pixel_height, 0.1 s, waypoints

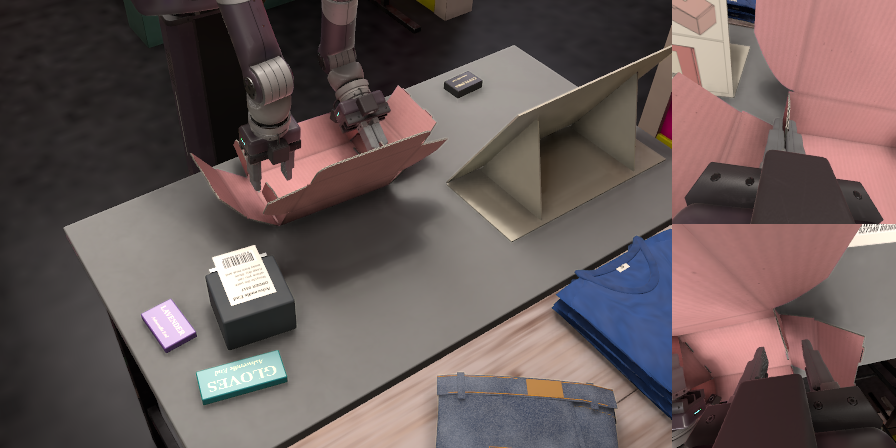R -128 911 1033, -6 99 12, -89 0 -46, 50. L 78 972 1159, 39 54 -75, -89 0 -46, 6. Base. Camera 1029, -1 71 71, 100 1 0

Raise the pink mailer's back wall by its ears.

R271183097 L381156055501500500494 B500500500
